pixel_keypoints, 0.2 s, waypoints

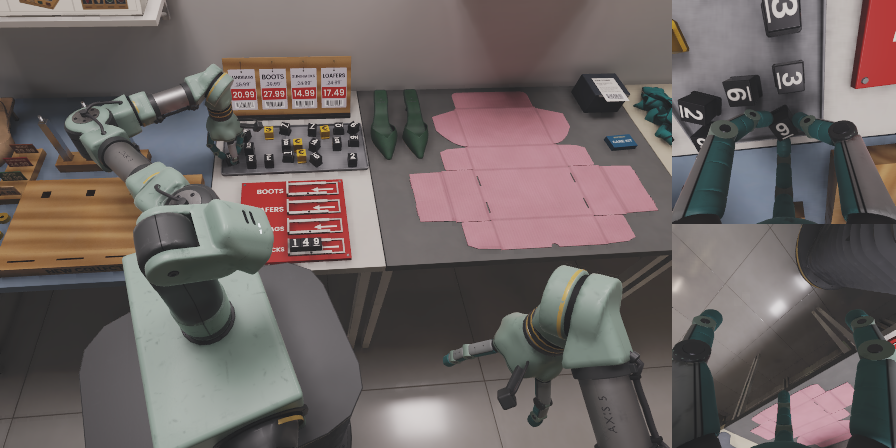R 261 224 659, -4 56 83, -39 -77 50, 142, tips 0 -82 147, 71 41 147, -71 41 147. L -297 -195 1186, -4 56 82, 46 74 -49, 28, tips 0 19 147, 20 -12 147, -20 -12 148. Base. Camera 915, 4 -56 -83

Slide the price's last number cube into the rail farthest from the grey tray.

R697673500696788500635643500 L387347498397400502393390494t500495496i489506495m511506495 B500500500
